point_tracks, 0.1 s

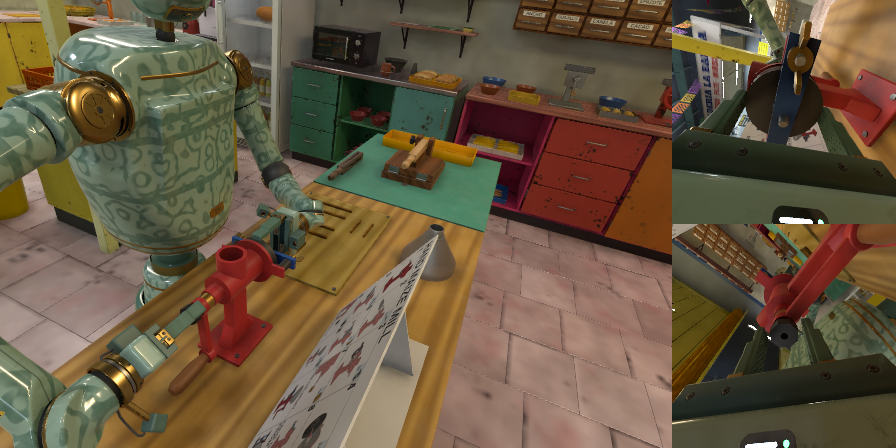R -237 149 624, 42 -43 80, -64 49 60, 44. L -155 65 783, -42 42 -80, -10 86 51, 90. Base. Camera 622, 10 -85 -51
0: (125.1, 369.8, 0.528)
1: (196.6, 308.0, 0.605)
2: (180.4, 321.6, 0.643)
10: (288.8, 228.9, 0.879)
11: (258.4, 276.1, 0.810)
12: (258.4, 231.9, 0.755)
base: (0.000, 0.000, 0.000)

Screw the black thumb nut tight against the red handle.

0: (125.2, 369.7, 0.527)
1: (189.9, 302.1, 0.605)
2: (186.8, 327.0, 0.641)
10: (288.8, 229.0, 0.879)
11: (258.5, 274.3, 0.808)
12: (258.5, 234.3, 0.758)
